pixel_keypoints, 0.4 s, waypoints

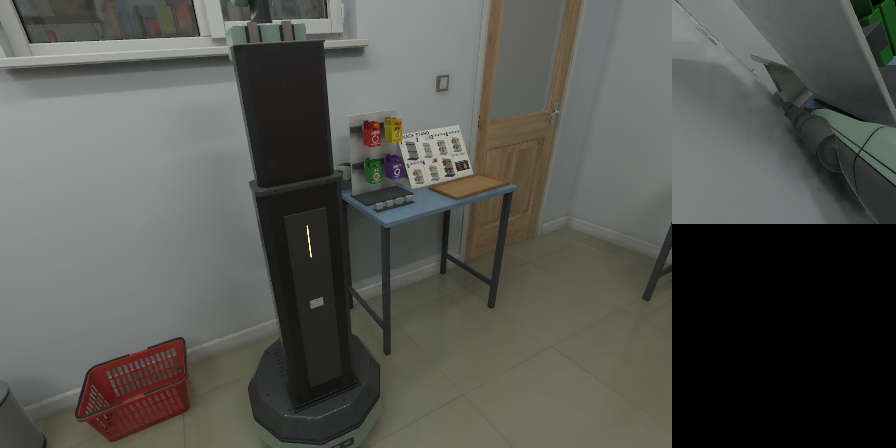R 45 -301 1855, 7 -20 98, 98 18 -3, 34, tips 68 124 89, 34 172 116, 6 184 122, -22 173 117. Base. Camera 622, -8 -90 -43

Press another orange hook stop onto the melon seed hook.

R519415514514413513524415513t500500500i500500500m500500500r500500500 B500500500
